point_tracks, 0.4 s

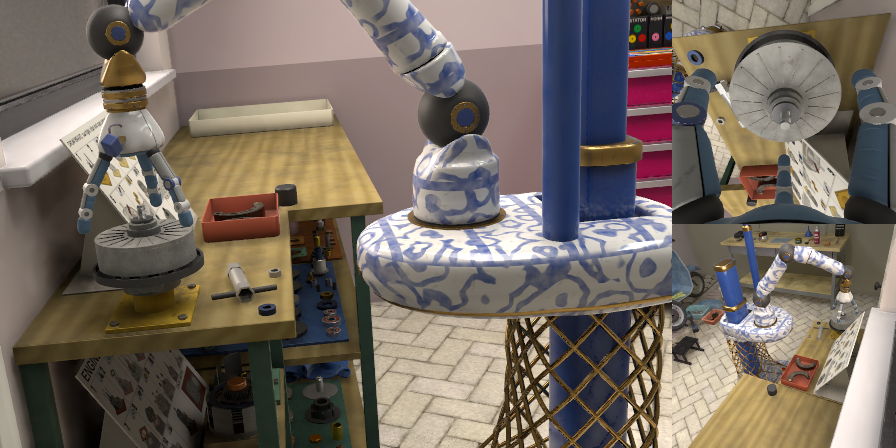R -278 -16 1110, 7 96 28, -86 -8 51, 142, tips 0 -82 147, 71 41 147, -71 41 147. Camera 1225, -7 -96 -28
0: (128.7, 128.8, 1.077)
1: (184.0, 216.3, 1.069)
2: (101.5, 207.6, 1.152)
3: (0.000, -0.082, 0.147)
4: (0.071, 0.041, 0.147)
5: (-0.071, 0.041, 0.147)

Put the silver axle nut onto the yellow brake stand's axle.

0: (127.7, 101.8, 1.069)
1: (178.3, 188.8, 1.069)
2: (104.1, 183.8, 1.136)
3: (0.000, -0.067, 0.147)
4: (0.058, 0.033, 0.147)
5: (-0.057, 0.033, 0.147)
